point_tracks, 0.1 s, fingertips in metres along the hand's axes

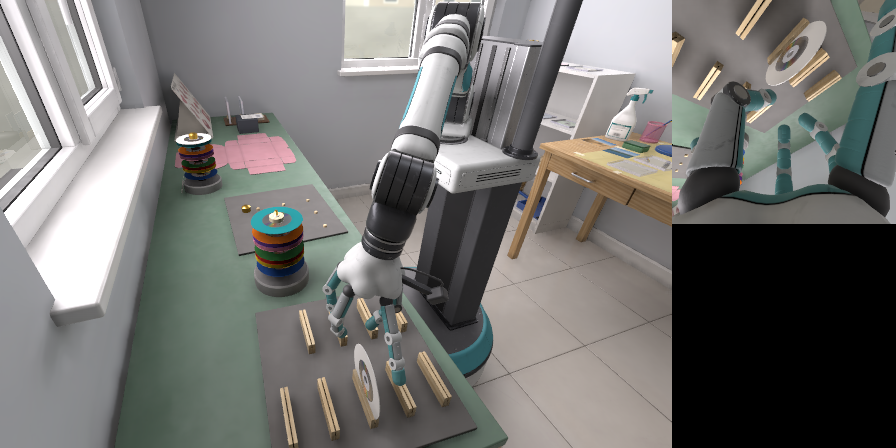R 31 161 560, -22 85 48, -96 -11 -25, 40, tips 0 -28 147, 113 -36 129, 16 23 147, -16 23 147, -111 -36 130. Base. Camera 606, 2 -84 -54
0: (374.0, 263.2, 0.502)
1: (370.8, 321.6, 0.567)
2: (336.1, 320.2, 0.552)
3 thumb: (0.000, -0.028, 0.147)
4 index: (0.113, -0.036, 0.129)
5 middle: (0.016, 0.023, 0.147)
6 ring: (-0.016, 0.023, 0.147)
7 little: (-0.111, -0.036, 0.130)
base: (0.000, 0.000, 0.000)

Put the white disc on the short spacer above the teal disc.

0: (387.0, 279.9, 0.487)
1: (380.5, 337.6, 0.552)
2: (346.0, 338.5, 0.533)
4 index: (0.112, -0.037, 0.130)
7 little: (-0.113, -0.037, 0.129)
